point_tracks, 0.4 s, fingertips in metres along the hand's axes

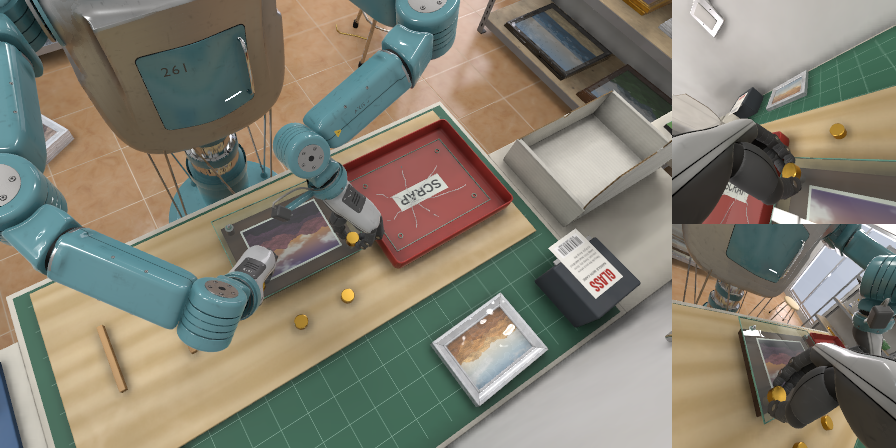R -135 104 728, -7 45 89, 38 -81 44, 17, tips 15 31 124, 24 63 125, 7 63 125. L 31 24 779, -7 44 90, -95 -31 9, 17, tips 15 -30 124, 24 -63 126, 6 -62 125. Base. Camera 768, 6 -45 -89
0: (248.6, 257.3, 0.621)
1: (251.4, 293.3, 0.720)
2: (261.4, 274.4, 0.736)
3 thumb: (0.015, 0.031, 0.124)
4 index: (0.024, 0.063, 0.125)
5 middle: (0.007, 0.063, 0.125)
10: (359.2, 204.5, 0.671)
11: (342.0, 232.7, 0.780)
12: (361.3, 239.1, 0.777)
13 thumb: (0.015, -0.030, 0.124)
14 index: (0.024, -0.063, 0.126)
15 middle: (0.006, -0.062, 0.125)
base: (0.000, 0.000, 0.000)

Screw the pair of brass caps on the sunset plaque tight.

0: (249.6, 257.6, 0.620)
1: (251.3, 286.5, 0.724)
2: (263.6, 281.9, 0.730)
3 thumb: (0.017, 0.048, 0.119)
4 index: (0.023, 0.055, 0.123)
5 middle: (0.006, 0.056, 0.122)
10: (359.5, 203.6, 0.672)
11: (349.1, 230.3, 0.784)
12: (354.9, 240.2, 0.775)
13 thumb: (0.017, -0.045, 0.120)
14 index: (0.022, -0.052, 0.123)
15 middle: (0.006, -0.056, 0.123)
